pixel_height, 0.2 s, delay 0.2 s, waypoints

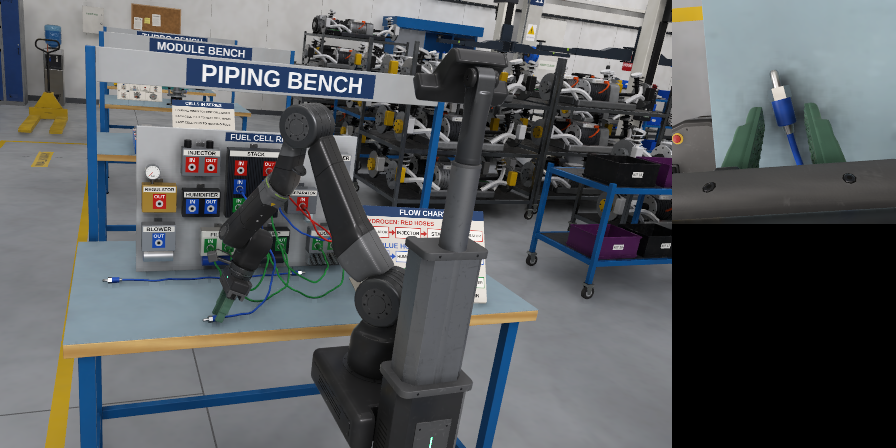R -242 732 1438, -36 92 -14, -36 0 93, 33. Base. Camera 753, 3 30 95, 99 -11 0

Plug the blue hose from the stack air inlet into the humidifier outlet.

R217315016500500500500 B500500500
